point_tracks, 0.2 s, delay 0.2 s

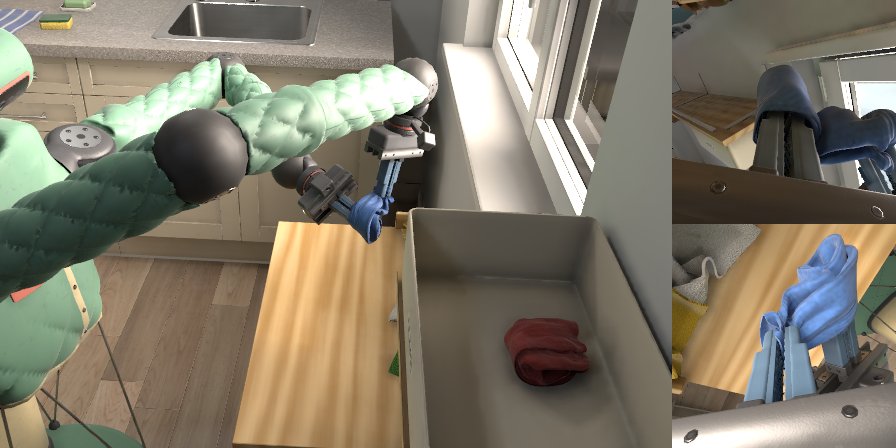R 90 -65 1308, -22 88 42, -75 13 -65, 4. L 46 -9 1296, 65 51 -56, 70 -69 18, 3. Camera 933, 3 -83 -56
0: (398.9, 129.0, 1.258)
1: (387.1, 187.9, 1.316)
2: (378.2, 189.1, 1.300)
10: (318.8, 187.2, 1.363)
11: (364.0, 213.9, 1.298)
12: (355.4, 222.5, 1.294)

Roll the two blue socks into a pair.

0: (397.8, 130.1, 1.252)
1: (385.2, 189.5, 1.308)
2: (377.6, 190.4, 1.295)
10: (321.2, 190.8, 1.367)
11: (364.4, 214.3, 1.293)
12: (358.3, 223.1, 1.294)
